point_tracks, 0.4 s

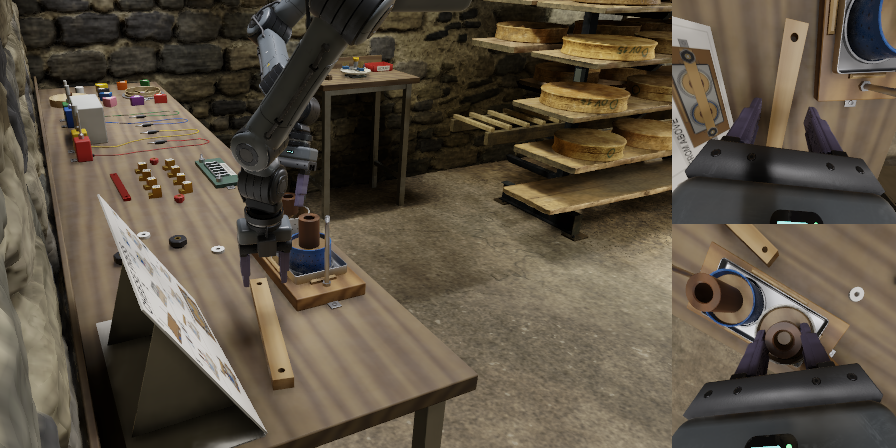R -110 -57 1349, -15 98 9, -92 -17 35, 45. L -137 100 1125, -6 84 55, 97 -8 23, 61. Base. Camera 653, 1 -91 -41
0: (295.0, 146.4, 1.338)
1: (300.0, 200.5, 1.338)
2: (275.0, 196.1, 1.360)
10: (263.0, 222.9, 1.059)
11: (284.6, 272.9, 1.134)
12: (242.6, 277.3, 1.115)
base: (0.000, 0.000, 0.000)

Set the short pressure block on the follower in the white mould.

0: (295.2, 149.3, 1.341)
1: (298.3, 203.0, 1.342)
2: (277.2, 199.2, 1.362)
10: (263.1, 222.9, 1.059)
11: (284.6, 272.9, 1.134)
12: (242.6, 277.3, 1.116)
